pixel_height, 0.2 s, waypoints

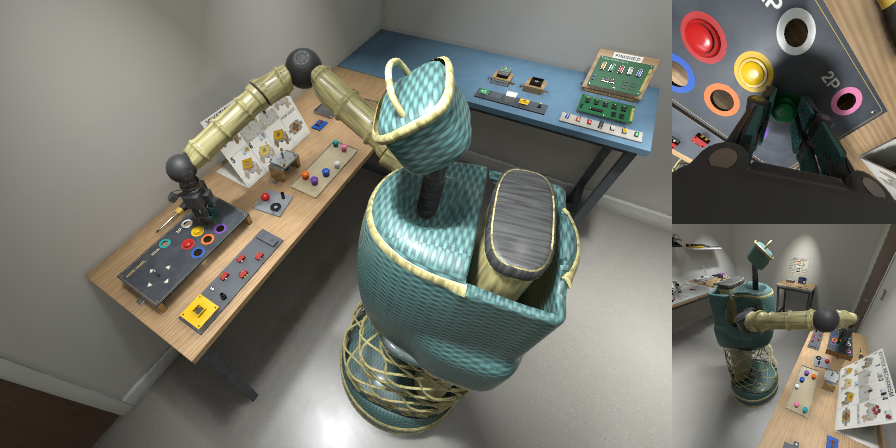R -498 907 754, 0 100 -1, 4 1 100, 30. Base. Camera 980, -4 79 61, 100 5 0

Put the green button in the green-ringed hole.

R208217070500500500471
